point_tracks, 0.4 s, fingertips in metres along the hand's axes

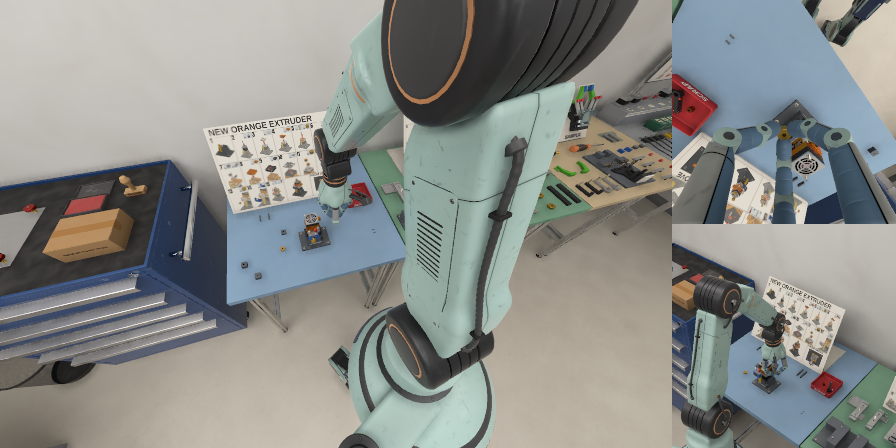R -3 -25 677, 0 57 82, -85 43 -30, 10, tips 0 -13 146, 11 6 146, -12 7 146. Base. Camera 678, 0 -58 -82
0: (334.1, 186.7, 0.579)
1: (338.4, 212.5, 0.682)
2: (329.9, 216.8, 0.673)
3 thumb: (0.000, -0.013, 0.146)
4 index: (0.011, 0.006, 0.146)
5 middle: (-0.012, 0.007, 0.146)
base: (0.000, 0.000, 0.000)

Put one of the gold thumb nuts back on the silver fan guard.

0: (320.7, 178.8, 0.562)
1: (324.5, 206.1, 0.666)
2: (321.4, 211.0, 0.656)
3 thumb: (0.000, -0.008, 0.143)
4 index: (0.003, 0.003, 0.143)
5 middle: (-0.004, 0.003, 0.142)
